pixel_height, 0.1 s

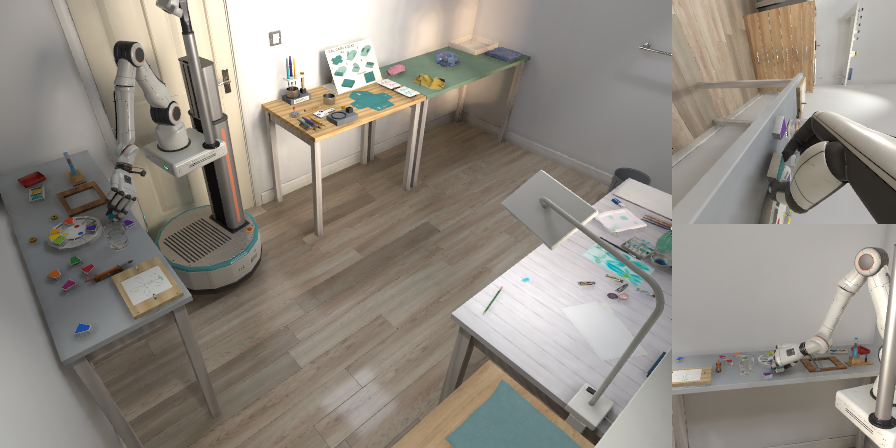R -960 1162 1470, -53 65 -54, 69 -3 -72, 21, tips 22 36 176, 22 95 178, 9 62 93, -14 58 82, -31 58 74. Base. Camera 1196, 0 64 77, 100 0 0

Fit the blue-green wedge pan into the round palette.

R105212060500501500485t501513497i502488497m500501498r499501498l500501498 B500500500
